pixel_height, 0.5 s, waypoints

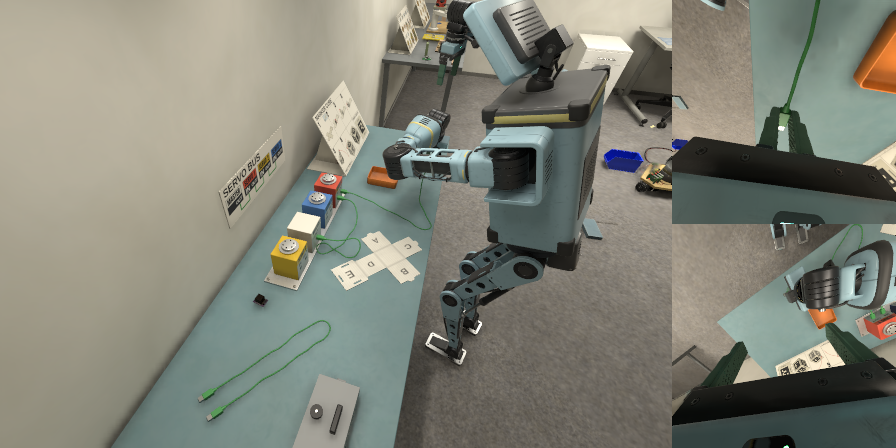R 413 476 1297, 0 100 0, -61 0 -79, 110. L 408 805 1258, 10 96 24, -92 0 39, 14. Base. Camera 914, 0 69 73, 100 0 0

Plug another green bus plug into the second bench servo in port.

R446076438500500500500 L408176113499452500486 B500500500
